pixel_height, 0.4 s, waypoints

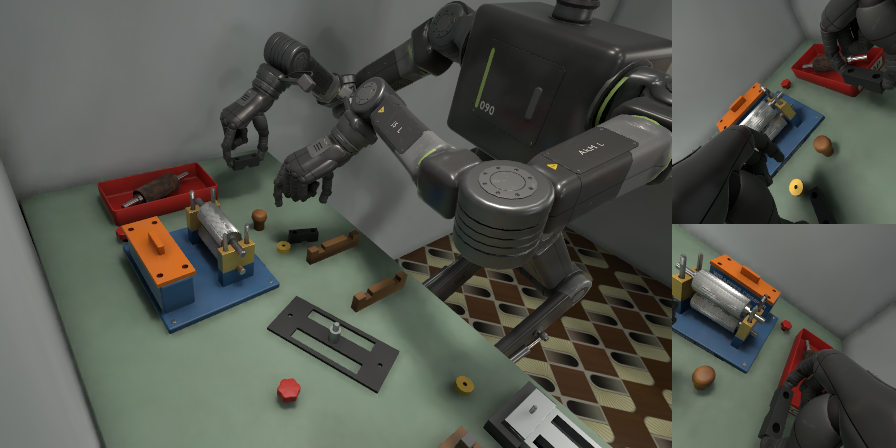R -128 437 776, 5 100 -6, -80 0 -60, 34, tips 15 12 124, 15 79 126, 6 44 64, -9 41 58, -21 41 52. L -2 439 652, -3 100 6, 94 1 34, 48, tips 15 -4 124, 15 -89 126, 6 -44 74, -10 -40 66, -22 -39 60. Base. Camera 544, 9 60 80, 99 -14 0

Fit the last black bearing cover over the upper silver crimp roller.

R224153154500499500485t501519498i502482497m500501498r499501499l500502498 L305218055502503500501t500500500i500500500m500500500r500500500l500500500 B500500500
